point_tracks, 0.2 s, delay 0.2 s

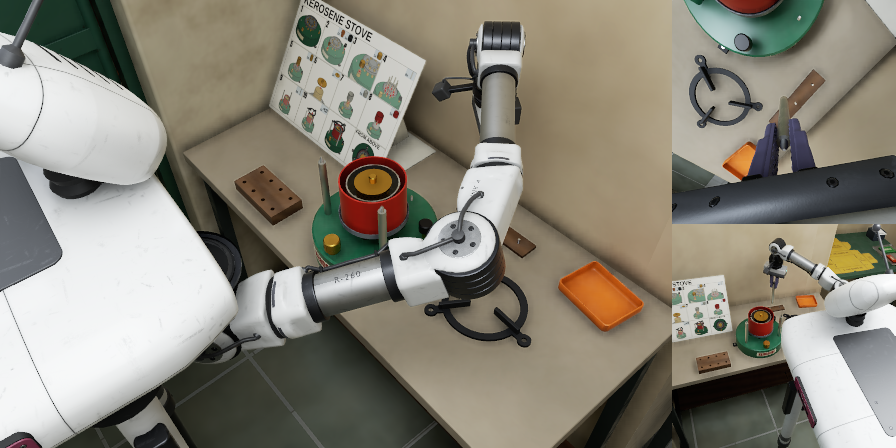R 267 -121 1117, 8 68 73, 0 -73 68, 14. Base. Camera 1773, -8 -68 -73
0: (492.1, 99.0, 1.029)
1: (486.9, 160.9, 1.105)
2: (483.8, 148.5, 1.128)
base: (0.000, 0.000, 0.000)

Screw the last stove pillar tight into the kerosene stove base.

0: (455.5, 72.7, 1.022)
1: (456.6, 134.3, 1.102)
2: (445.4, 127.1, 1.118)
